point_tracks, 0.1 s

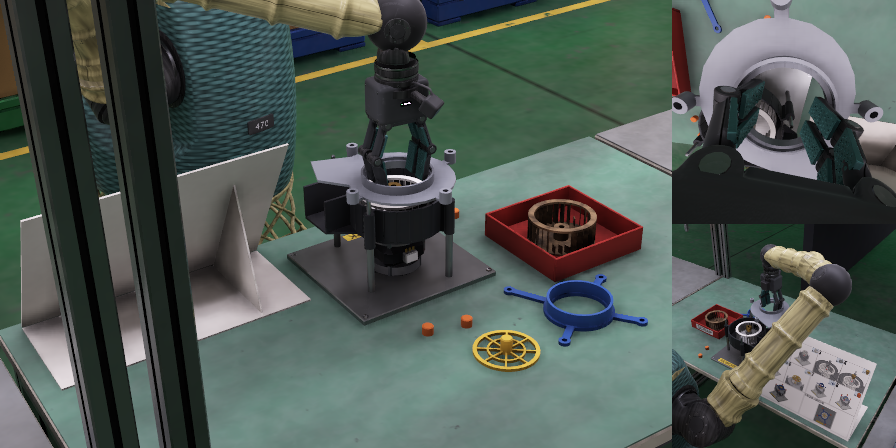R 92 -80 1670, 4 88 48, -91 23 -35, 61. Base. Camera 987, -4 -87 -49
0: (395.7, 94.6, 1.612)
1: (420.3, 163.5, 1.684)
2: (372.2, 175.1, 1.655)
base: (0.000, 0.000, 0.000)

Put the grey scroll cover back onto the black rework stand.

0: (394.8, 75.4, 1.652)
1: (417.6, 142.1, 1.728)
2: (373.2, 155.6, 1.693)
